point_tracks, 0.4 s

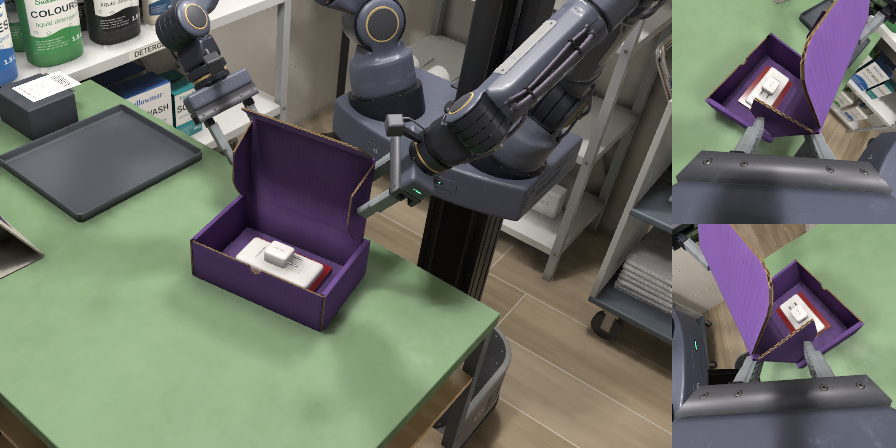R -146 -126 1251, 45 87 19, -81 49 -31, 55. L 49 -48 1180, -67 42 61, 4 -80 60, 56. Base. Camera 881, 8 -77 -63
0: (212.7, 82.7, 1.229)
1: (266.4, 137.4, 1.263)
2: (228.2, 158.1, 1.240)
10: (422.5, 156.8, 1.107)
11: (366.6, 174.6, 1.203)
12: (365.7, 211.8, 1.158)
base: (0.000, 0.000, 0.000)

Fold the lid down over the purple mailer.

0: (193.4, 110.3, 1.203)
1: (248.9, 165.1, 1.238)
2: (209.8, 187.0, 1.214)
10: (402.4, 186.6, 1.087)
11: (346.1, 202.0, 1.182)
12: (345.0, 241.1, 1.137)
